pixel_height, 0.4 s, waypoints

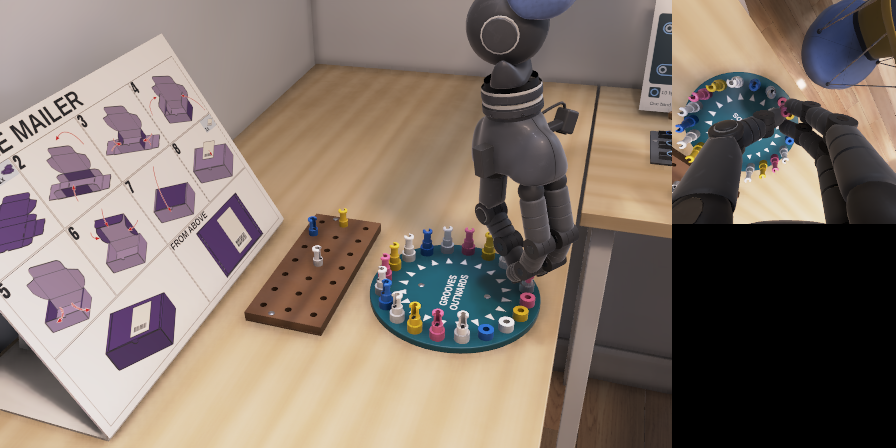R 186 467 654, 13 99 -7, 48 -13 -87, 0, tips 0 -11 176, 15 10 179, -15 4 176. Base. Camera 538, -3 53 85, 100 5 0

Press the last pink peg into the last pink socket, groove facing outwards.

R522270056500500499500t500502499i500495498m500502501 B500500500
